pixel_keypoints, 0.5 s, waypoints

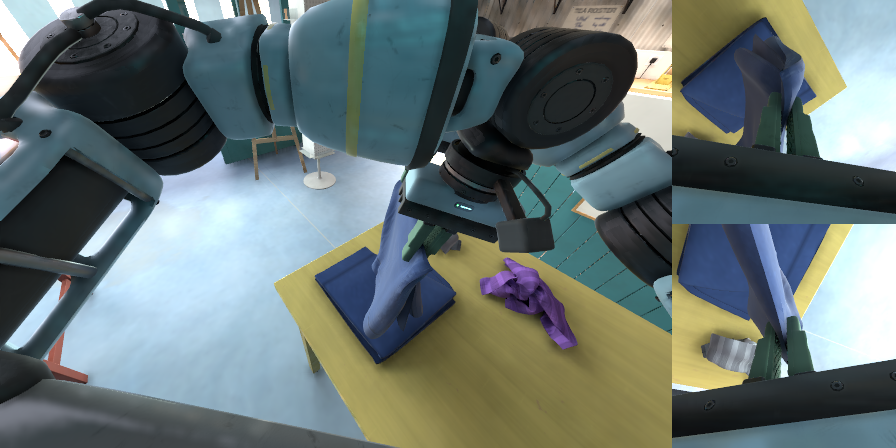R 151 -95 457, -20 70 69, -95 -31 3, 8. L 111 41 314, -21 69 69, -95 -30 2, 7. Base. Head 8 43. Camera 1369, 0 -73 -68

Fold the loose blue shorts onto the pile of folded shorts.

R602340500577432500567426500 L628437500569537499585545500 B500500500
